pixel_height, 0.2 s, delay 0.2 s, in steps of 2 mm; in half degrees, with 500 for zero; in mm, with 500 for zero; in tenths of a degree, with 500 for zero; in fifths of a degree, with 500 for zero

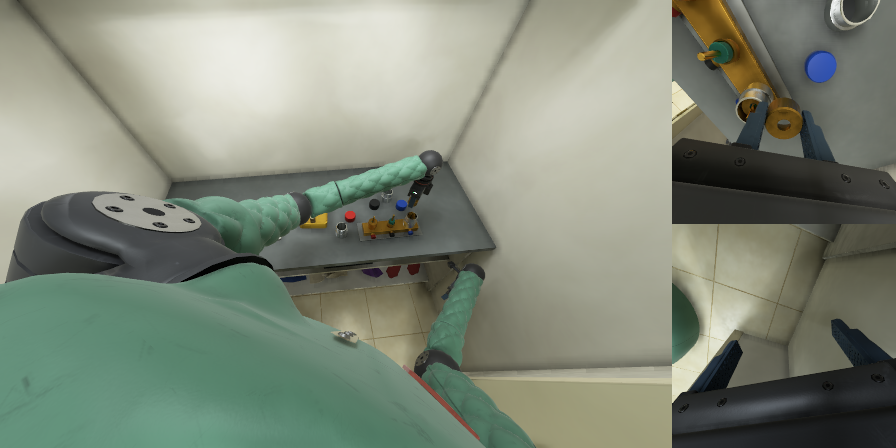R 566 1099 351, 0 100 0, 78 0 62, 110. L 329 744 622, 1 100 0, 55 0 84, 39. Base. Head 34 55. Camera 1676, 0 83 56, 100 0 0

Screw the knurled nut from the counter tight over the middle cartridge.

R451289289 L398205478499486500490 B500500500
